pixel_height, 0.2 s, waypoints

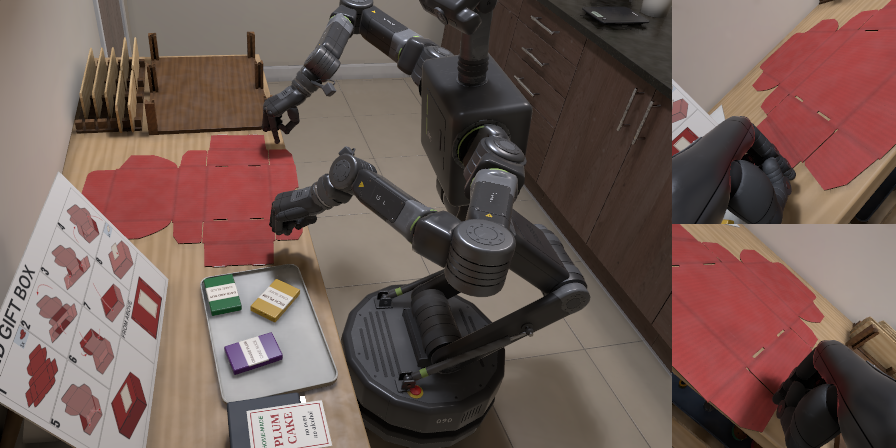R -93 810 1324, -7 99 -10, -92 -10 -38, 0, tips 21 45 80, 17 48 124, 6 44 74, -10 40 66, -22 39 60. L -43 810 956, -10 99 8, 99 11 -11, 0, tips 21 -44 80, 18 -48 125, 6 -44 74, -10 -40 66, -23 -39 60. Base. Camera 853, 5 63 77, 100 -7 0

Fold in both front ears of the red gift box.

R276144023500500500500t500500500i500500500m500500500r500500500l500500501 L287237023500501500500t501500500i500500500m500500500r500500500l500500501 B500500500
